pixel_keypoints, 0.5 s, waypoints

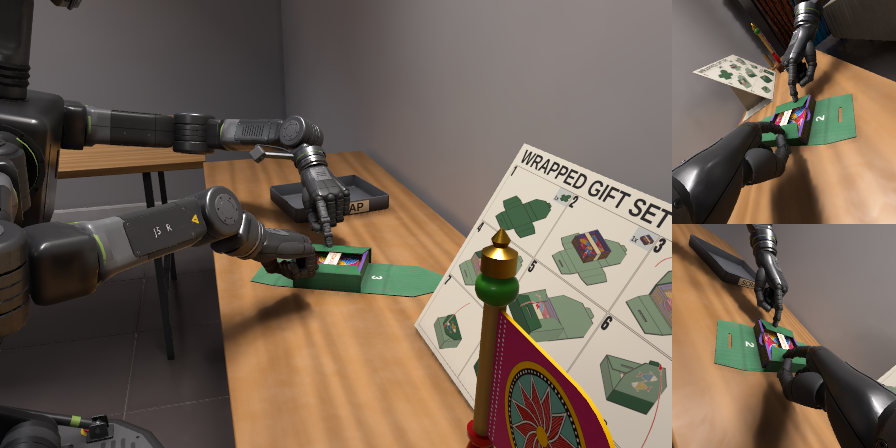R -71 102 942, 18 85 50, 70 -47 54, 0, tips 33 78 95, 29 110 121, 5 40 64, -10 38 59, -22 37 55. L -24 26 1135, 10 98 16, -38 -11 92, 0, tips 33 -78 95, 29 -111 121, 6 -40 64, -10 -38 58, -22 -37 55. Base. Camera 1211, -2 -94 -35

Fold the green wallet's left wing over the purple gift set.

R440504503450606500460596501t500501500i499493502m500500500r500500500l500500501 L480428501485519502488522502t500500500i501506503m500500501r500500500l500500501 B500500500
